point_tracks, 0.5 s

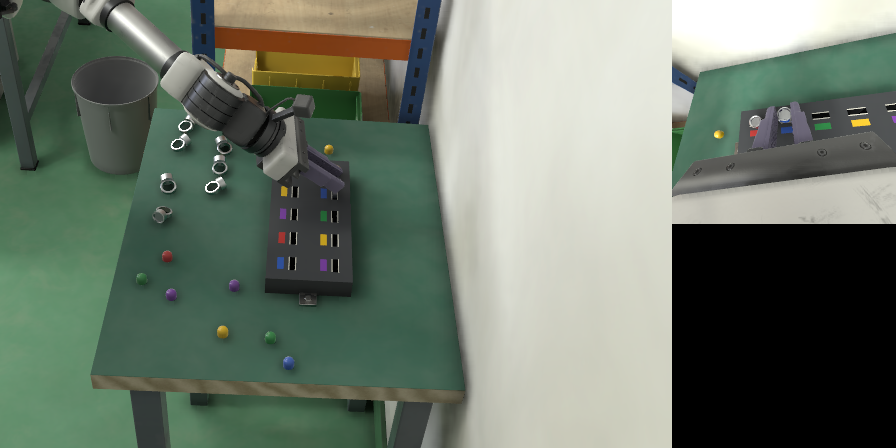R -4 -69 1288, 73 44 52, 9 70 -71, 19. Camera 1701, 8 -72 -69
0: (270.7, 137.4, 1.225)
1: (331.2, 168.2, 1.302)
2: (333.6, 185.5, 1.274)

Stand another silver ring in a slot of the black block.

0: (270.7, 144.9, 1.234)
1: (330.8, 175.3, 1.311)
2: (333.1, 192.2, 1.283)
